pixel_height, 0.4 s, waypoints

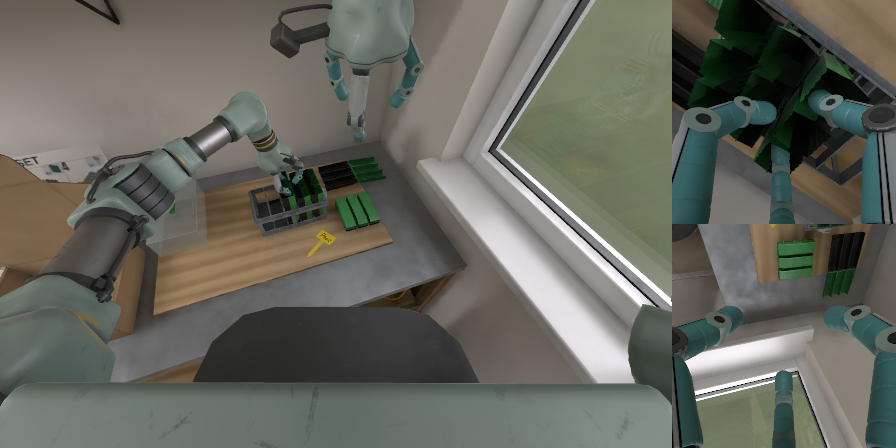R 43 190 345, 8 96 28, 25 -29 93, 75, tips 0 -46 147, 39 22 147, -39 23 147. L -138 529 530, 23 97 6, -12 9 -99, 38, tips 0 31 147, 14 -8 142, -27 -20 147. Base. Head 0 54. Camera 679, 0 81 58, 100 0 0

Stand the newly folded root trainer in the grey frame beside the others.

R365106488499500500501t500500500i500500500m500500500 L286179204500500500534t500515500i523487505m486495500 B500500500 E500500
